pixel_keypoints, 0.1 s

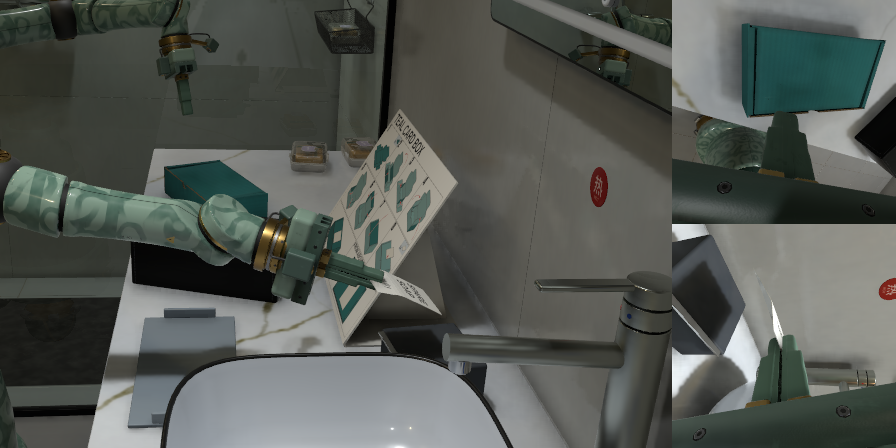R 48 71 1129, 95 30 -3, 28 -91 -30, 0. L -318 -244 1864, 16 98 8, 38 1 -93, 0. Base. Camera 658, 5 -93 -37

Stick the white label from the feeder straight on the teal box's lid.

R448535499534585498537570500 L341243500352326500350328500 B500500500
